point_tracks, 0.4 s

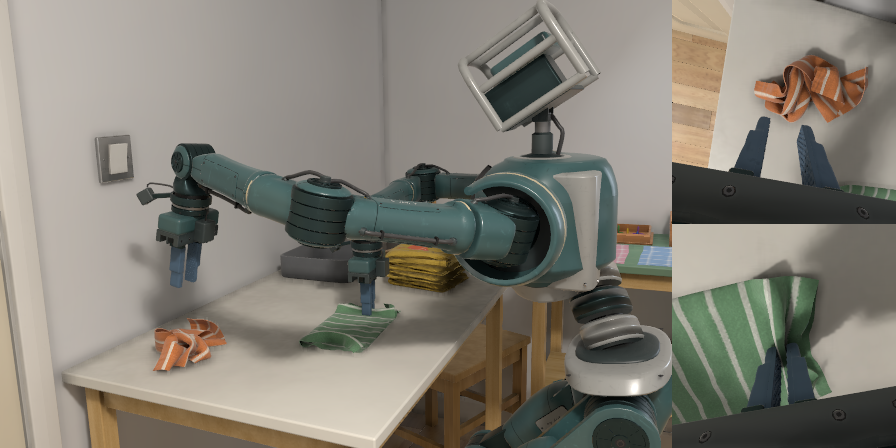R 70 182 1409, 3 98 20, 38 -20 90, 8. L -269 94 1153, -15 96 26, 44 -17 88, 29. Base. Camera 1237, -4 -98 -19
0: (366.0, 253.5, 1.385)
1: (365.1, 309.5, 1.396)
2: (369.5, 305.4, 1.421)
10: (189.0, 211.0, 1.122)
11: (191.8, 272.9, 1.175)
12: (173.8, 279.7, 1.131)
base: (0.000, 0.000, 0.000)

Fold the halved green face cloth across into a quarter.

0: (363.5, 245.6, 1.372)
1: (363.7, 301.7, 1.386)
2: (367.6, 298.2, 1.408)
10: (188.8, 211.2, 1.122)
11: (191.6, 273.0, 1.175)
12: (173.6, 279.8, 1.131)
